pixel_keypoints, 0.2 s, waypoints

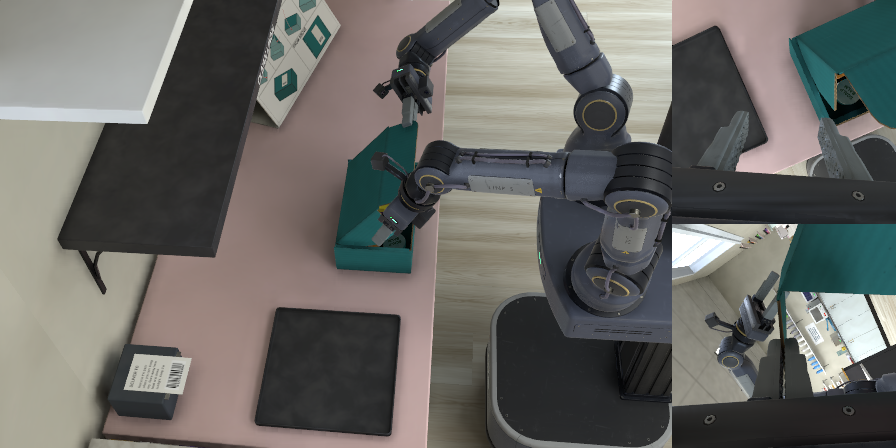R 152 -211 1665, -13 78 -61, 50 58 64, 2. L 100 6 1490, -31 44 84, 58 -61 53, 60. Base. Camera 1412, -7 -62 -78

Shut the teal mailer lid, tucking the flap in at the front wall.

R576294503572348504573356502 L573437494564467494537502497 B500500500
